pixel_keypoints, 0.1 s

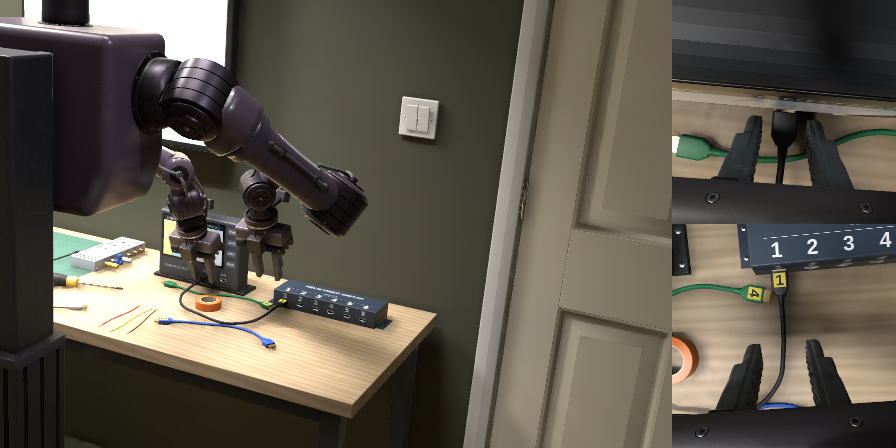R -143 104 1835, 7 83 55, 92 17 -37, 34. L -308 118 1995, 10 79 60, 92 16 -36, 34. Base. Camera 1466, 8 -96 -27

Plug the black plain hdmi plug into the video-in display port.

R426501500 L358512500 B500500500
